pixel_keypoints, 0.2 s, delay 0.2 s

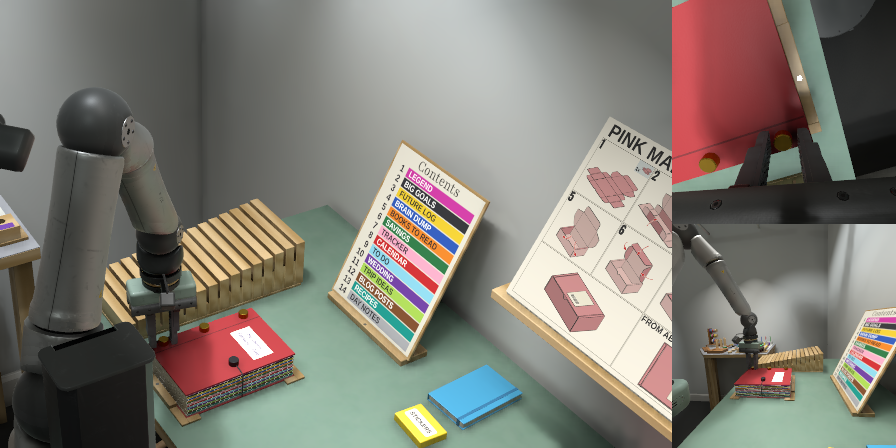R -301 198 1889, -6 84 54, -94 14 -32, 26. Camera 1282, 6 -84 -54

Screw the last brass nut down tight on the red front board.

R325585500333656506321679494
